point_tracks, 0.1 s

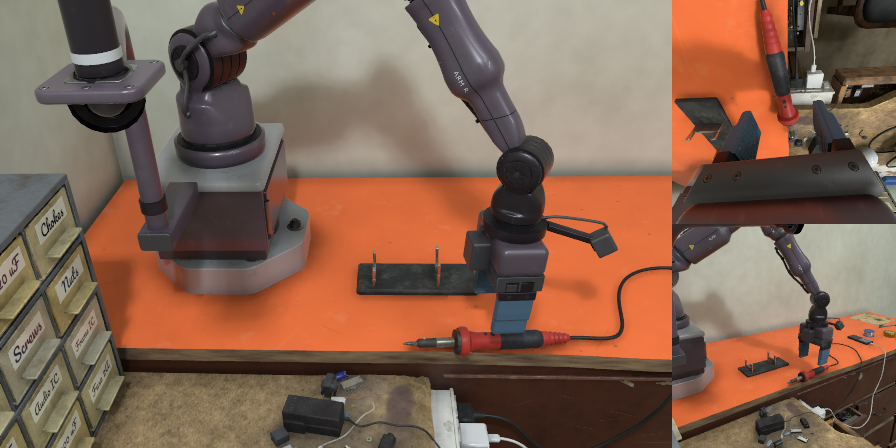R 195 93 776, -2 86 51, 8 51 -86, 66. Camera 1363, -4 -86 -52
0: (514.6, 214.2, 0.715)
1: (488.1, 280.3, 0.813)
2: (509.2, 324.6, 0.740)

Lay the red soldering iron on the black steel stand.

0: (510.8, 234.0, 0.728)
1: (485.0, 296.7, 0.826)
2: (505.5, 341.9, 0.752)
